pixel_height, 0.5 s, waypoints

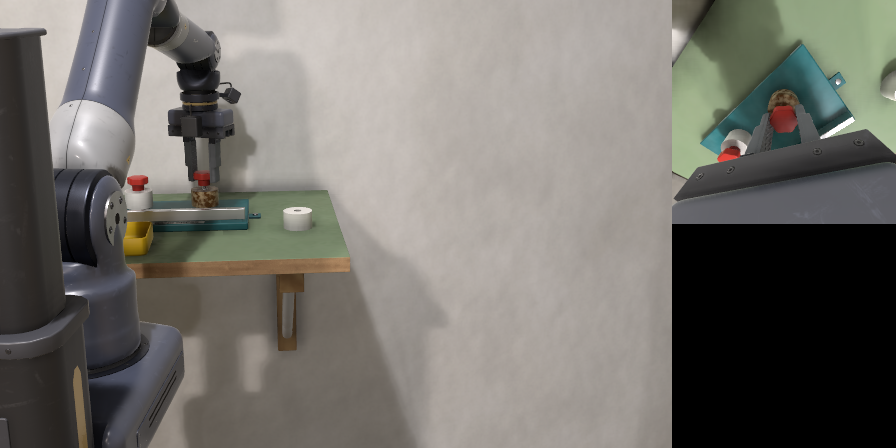R -243 333 1506, 1 100 0, 94 -1 -33, 34. Camera 406, 0 27 96, 100 0 0

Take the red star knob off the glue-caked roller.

R192172085500500500467
